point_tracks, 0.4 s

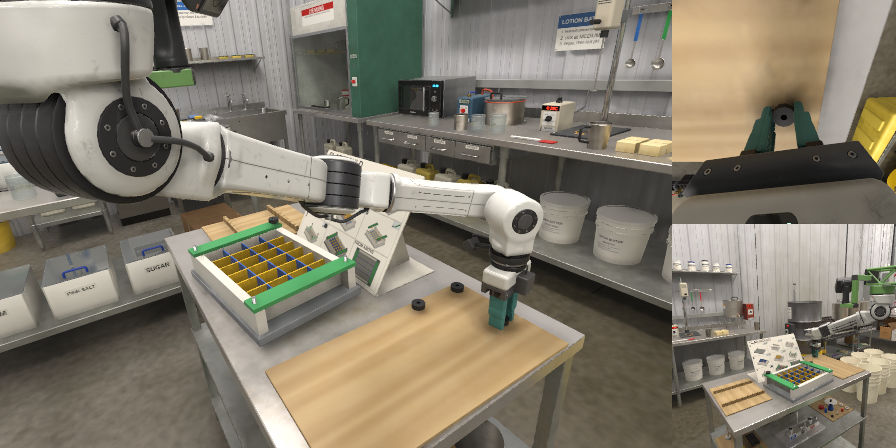R 333 188 776, 7 92 39, 75 -31 58, 29. Base. Camera 526, -7 -92 -39
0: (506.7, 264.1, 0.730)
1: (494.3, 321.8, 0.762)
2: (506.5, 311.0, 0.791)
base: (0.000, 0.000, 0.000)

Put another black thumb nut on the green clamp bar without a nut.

0: (505.7, 245.8, 0.714)
1: (497.1, 302.4, 0.755)
2: (501.7, 298.0, 0.767)
